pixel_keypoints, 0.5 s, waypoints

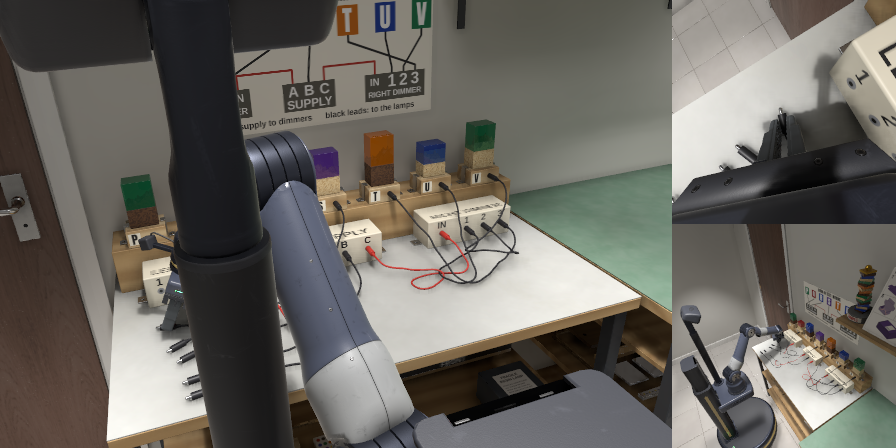R -317 184 1049, -38 85 37, -9 -43 90, 11. Base. Camera 621, -5 -90 -43

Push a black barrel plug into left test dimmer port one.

R346536474327617487331608478 B500500500
